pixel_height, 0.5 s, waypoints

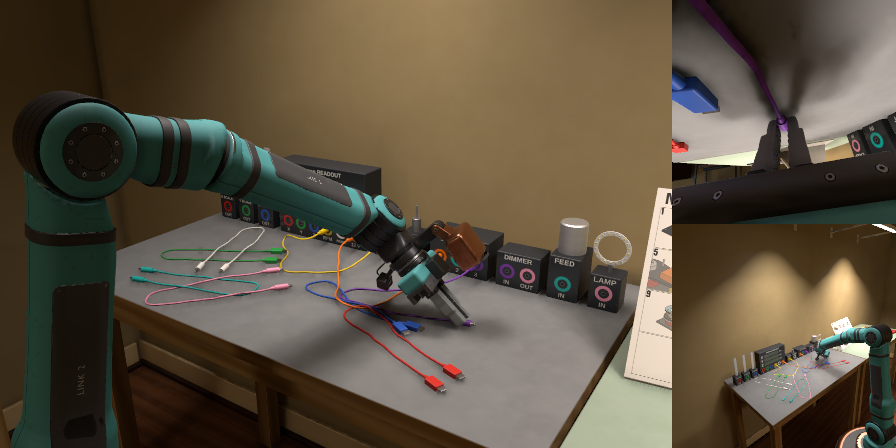R 205 542 999, 64 71 -29, 41 0 91, 10. Camera 561, -1 34 94, 100 3 0

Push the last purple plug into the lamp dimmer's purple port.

R470275083500451500490
